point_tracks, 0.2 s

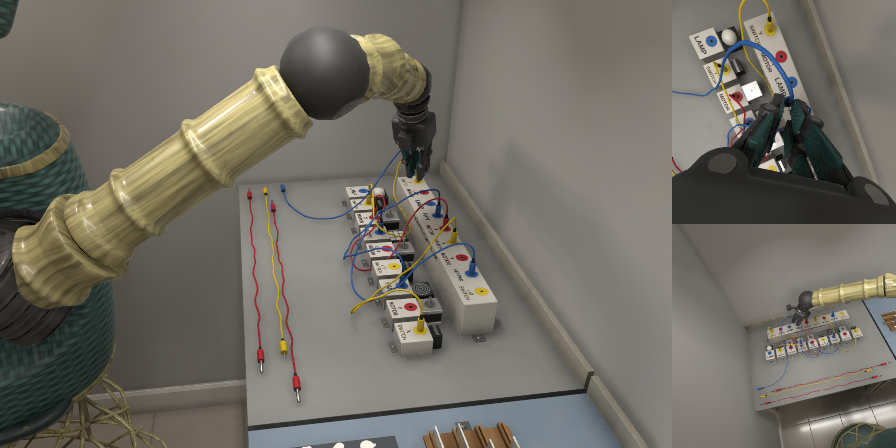R 185 -129 1416, 17 65 74, 86 27 -43, 12. Base. Camera 810, 1 -86 -51
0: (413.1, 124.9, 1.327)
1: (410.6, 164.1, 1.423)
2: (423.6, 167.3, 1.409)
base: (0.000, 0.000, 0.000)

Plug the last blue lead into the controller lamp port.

0: (419.7, 132.0, 1.371)
1: (421.4, 169.2, 1.466)
2: (429.2, 171.3, 1.456)
